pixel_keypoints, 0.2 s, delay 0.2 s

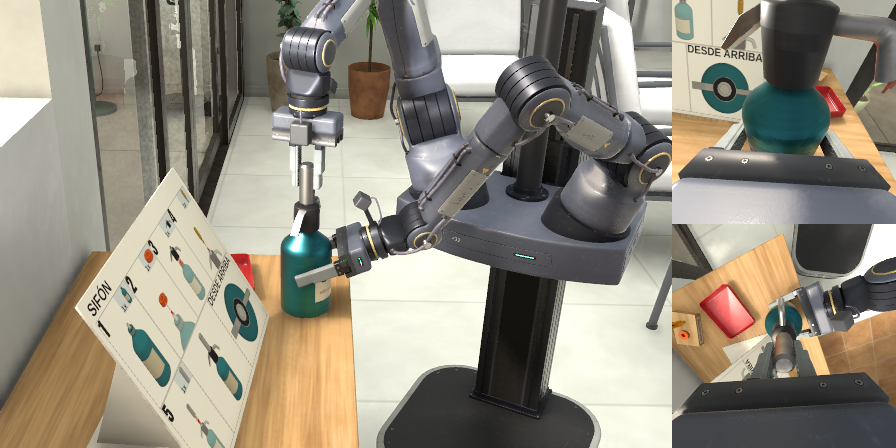R -49 -75 1373, -2 90 43, 95 15 -26, 27. L -59 76 1444, -94 33 12, -4 -43 90, 89. Base. Camera 773, 3 -90 -43

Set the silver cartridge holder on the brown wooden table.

R471333500461433494481433506 L528531501466545498466584505 B500500500
